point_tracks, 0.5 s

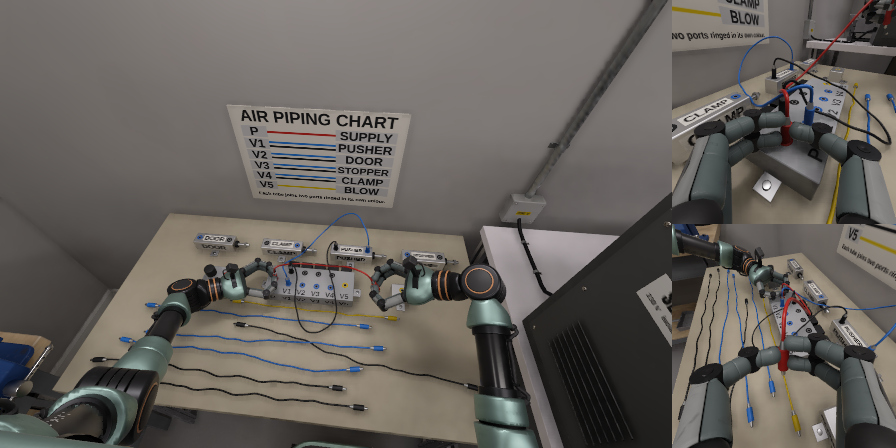R 84 140 675, -81 11 58, 35 -70 62, 3, tips 0 -11 128, 12 8 130, -12 10 130. L -169 143 824, 90 -17 41, 40 70 -59, 5, tips 0 14 129, 12 -7 130, -12 -9 130. Base. Camera 770, 0 -66 -75
0: (421.7, 284.0, 0.606)
1: (369.7, 287.4, 0.668)
2: (372.4, 279.1, 0.682)
3: (0.000, -0.011, 0.128)
4: (0.012, 0.008, 0.130)
5: (-0.012, 0.010, 0.130)
10: (231.3, 284.2, 0.775)
11: (276.6, 277.0, 0.817)
12: (274.2, 270.0, 0.832)
13: (0.000, 0.014, 0.129)
14: (0.012, -0.007, 0.130)
15: (-0.012, -0.009, 0.130)
base: (0.000, 0.000, 0.000)

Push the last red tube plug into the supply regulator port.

0: (421.6, 283.6, 0.607)
1: (369.8, 286.4, 0.670)
2: (372.2, 279.3, 0.683)
3: (0.000, 0.004, 0.118)
4: (0.012, -0.004, 0.122)
5: (-0.012, -0.005, 0.121)
10: (232.3, 285.4, 0.779)
11: (278.3, 281.0, 0.816)
12: (273.9, 268.6, 0.842)
13: (0.000, 0.020, 0.130)
14: (0.012, -0.019, 0.131)
15: (-0.012, -0.023, 0.131)
